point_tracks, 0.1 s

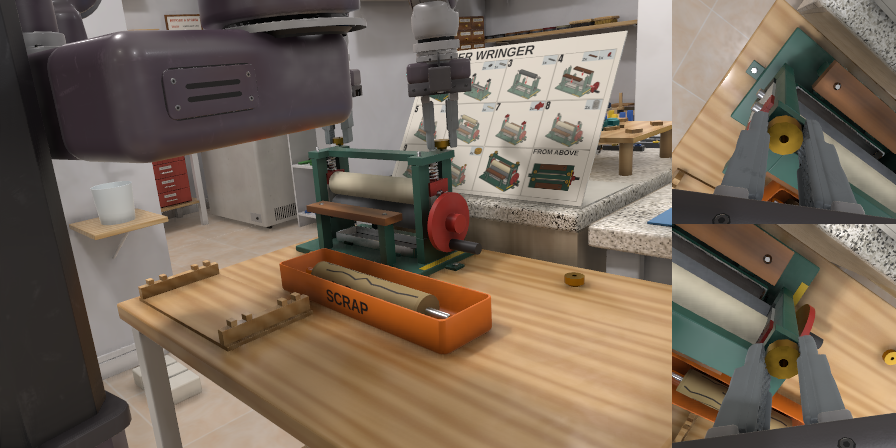R 169 -135 910, 10 96 26, 99 -7 -13, 24. L 6 -169 1097, 10 96 25, 93 0 -37, 25. Base. Camera 324, -10 -96 -26
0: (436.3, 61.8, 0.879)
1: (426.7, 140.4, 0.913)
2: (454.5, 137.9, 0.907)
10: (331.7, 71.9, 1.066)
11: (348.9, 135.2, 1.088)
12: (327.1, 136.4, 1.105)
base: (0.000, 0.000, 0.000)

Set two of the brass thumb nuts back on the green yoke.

0: (436.0, 62.4, 0.879)
1: (421.8, 141.1, 0.917)
2: (459.0, 138.5, 0.902)
10: (331.6, 72.4, 1.066)
11: (351.5, 135.8, 1.081)
12: (324.4, 136.8, 1.111)
